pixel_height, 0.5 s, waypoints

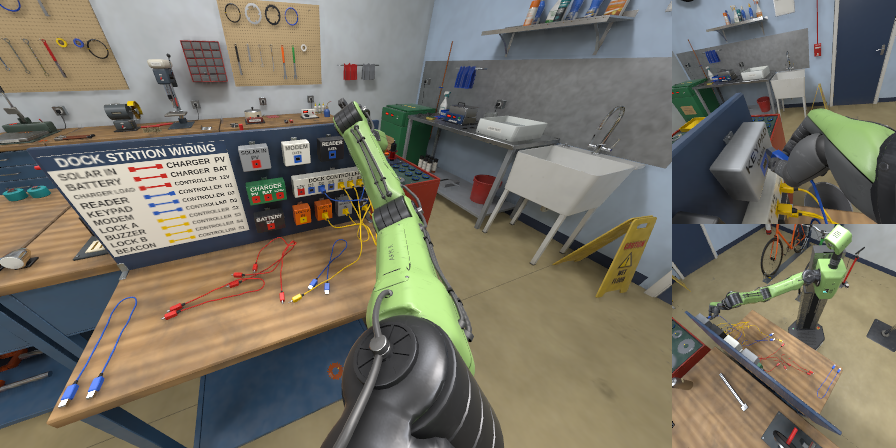R 109 248 775, -13 74 66, 97 -3 23, 0, tips 27 42 121, 15 62 126, 7 45 62, -10 43 55. Base. Head -60 36. Camera 582, 0 58 81, 100 0 0

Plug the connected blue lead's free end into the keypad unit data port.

R367152334499501500500t489522490i508460478m500500500r500500500 B500500500
